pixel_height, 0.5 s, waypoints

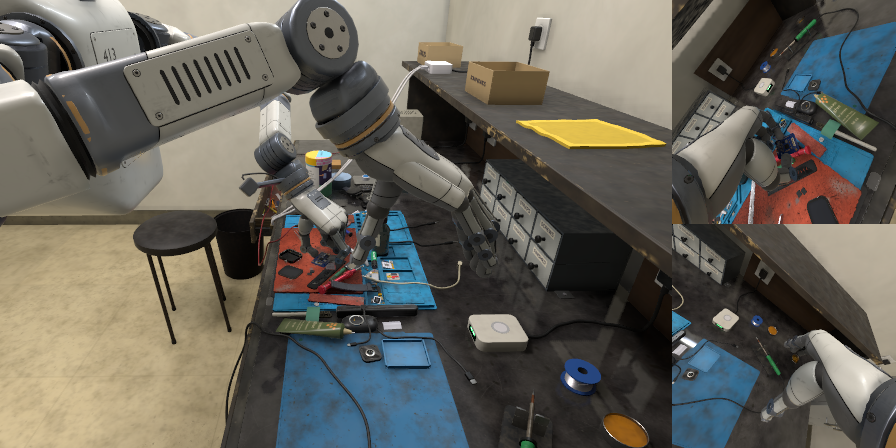R 84 223 360, 0 100 0, 100 0 2, 96, tips 15 -12 123, 21 106 124, 4 106 125, -13 107 122, -28 104 102. L -19 431 670, 5 100 -1, -86 4 51, 14, tips 17 -27 106, 18 -66 107, 6 -45 64, -10 -42 57, -22 -41 53. Camera 506, 0 46 89, 100 -1 0

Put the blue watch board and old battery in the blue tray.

R416253283 L391310071486468510486t501498499i500502499m500500500r500500500l500500500
